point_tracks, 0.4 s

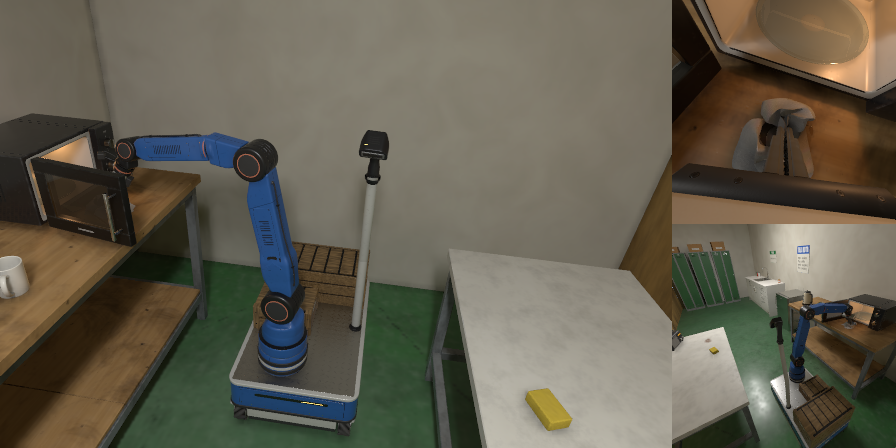R -891 -79 1683, -56 71 42, -3 -53 85, 3. Camera 1691, 7 -87 -48
0: (116.9, 179.6, 1.632)
1: (104.9, 204.2, 1.673)
2: (107.4, 201.3, 1.693)

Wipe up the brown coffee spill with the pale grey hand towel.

0: (115.6, 182.0, 1.620)
1: (103.4, 207.0, 1.660)
2: (106.0, 203.8, 1.681)
